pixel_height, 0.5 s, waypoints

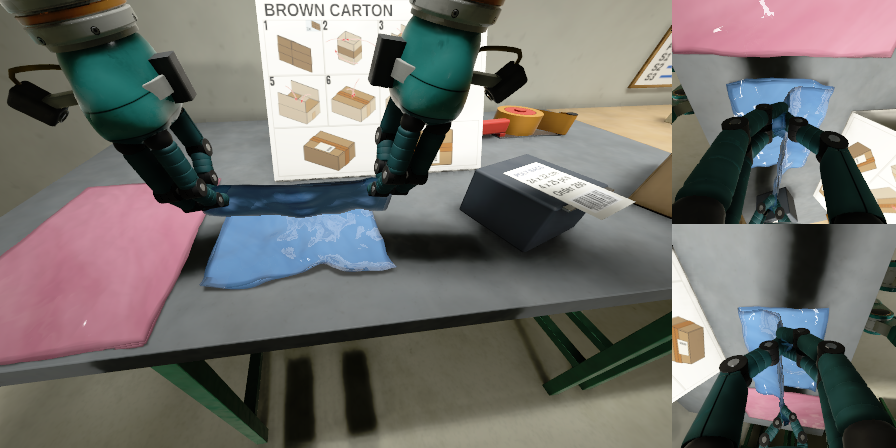R 56 142 242, -16 98 15, 12 17 -98, 0, tips 0 -2 145, 12 0 145, -12 4 147. L -146 151 230, 11 98 19, -12 -17 98, 0, tips 0 1 144, 12 -3 147, -12 -3 147. Base. Head -7 40. Camera 235, 0 65 76, 100 0 0

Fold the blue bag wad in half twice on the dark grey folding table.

R383224051508500501500t500524485i500482489m500479488 L211229049508500501500t500478486i500522488m500521487 E501500
